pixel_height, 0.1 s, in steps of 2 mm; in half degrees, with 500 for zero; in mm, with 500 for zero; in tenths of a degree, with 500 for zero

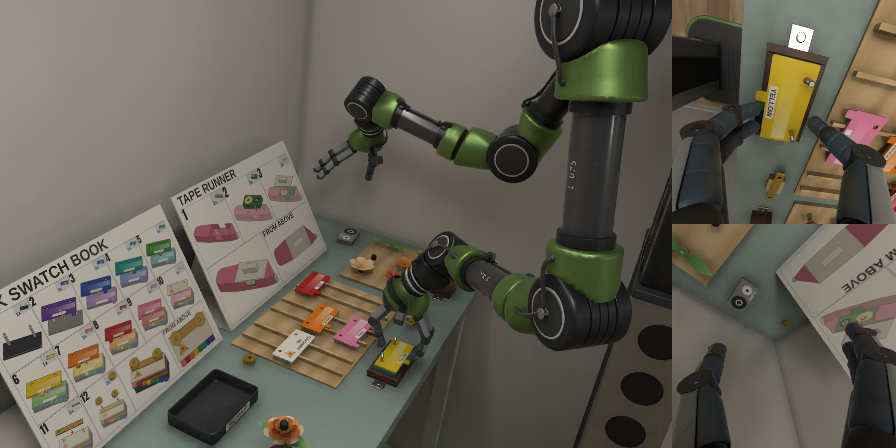R 83 643 1518, -37 90 23, -85 -22 -49, 126, tips 0 -75 146, 12 74 147, -12 74 147. L 200 813 1072, 0 100 0, -94 0 35, 52, tips 0 35 145, 12 -34 146, -12 -35 147. Base. Camera 1675, 4 46 89, 100 -9 0

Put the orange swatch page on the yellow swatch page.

R344172516t500500500i500500500m500500500 L398340436500500500501t500500500i500500500m500501500 B500500500
